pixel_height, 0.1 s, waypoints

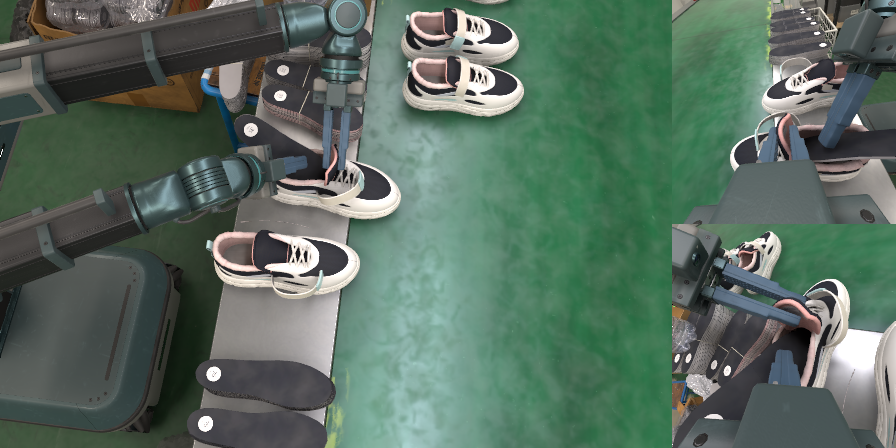R -67 986 478, 51 71 48, 13 49 -86, 0. L -6 965 470, -7 62 -78, -99 5 13, 14. Camera 1087, 0 94 35, 100 0 0

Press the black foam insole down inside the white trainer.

R300163096495503501501 L333161122499500501496
